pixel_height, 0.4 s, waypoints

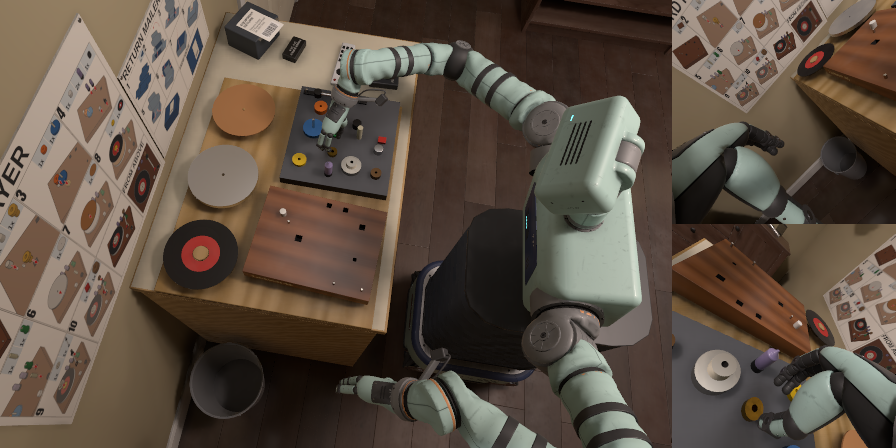R 35 1000 646, 0 100 0, -63 0 -78, 32, tips 13 17 105, 20 61 105, 5 62 106. L 100 903 49, 0 100 0, 99 0 -16, 81, tips 13 10 103, 18 -89 104, 3 -90 105. Base. Camera 1095, 4 92 39, 100 -4 0

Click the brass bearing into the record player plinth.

R331150053500500500501t500501500i500500500m500500500 L368389192 B500500500
